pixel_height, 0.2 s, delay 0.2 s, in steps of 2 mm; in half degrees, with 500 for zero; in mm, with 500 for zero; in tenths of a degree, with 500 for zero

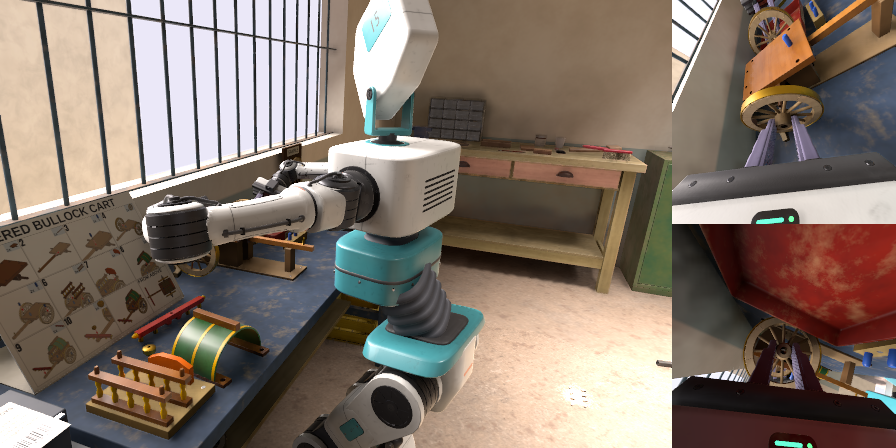R -256 459 1428, -42 49 -77, 91 26 -33, 29. L -360 454 1137, -8 61 79, 81 50 -31, 29. Base. Camera 1334, 1 31 95, 100 -4 0

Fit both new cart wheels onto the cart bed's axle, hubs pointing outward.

R244223438500500500471 L195247441500500500471 B500500500
